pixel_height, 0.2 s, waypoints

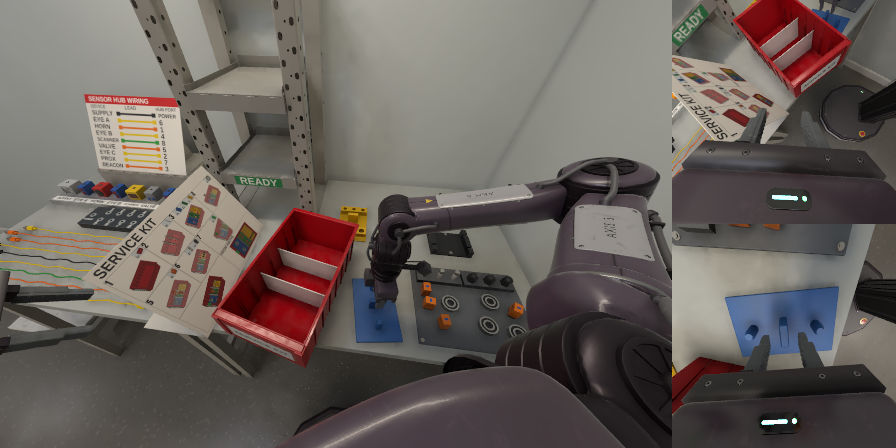R 116 578 296, 1 100 0, 1 0 -100, 40. L -388 339 147, 46 77 45, 46 23 -86, 50. Base. Head -24 45. Camera 645, 0 71 70, 100 0 0

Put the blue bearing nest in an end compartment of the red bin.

R376298047500499500500 L080311306500500500500 B500500500 E501500
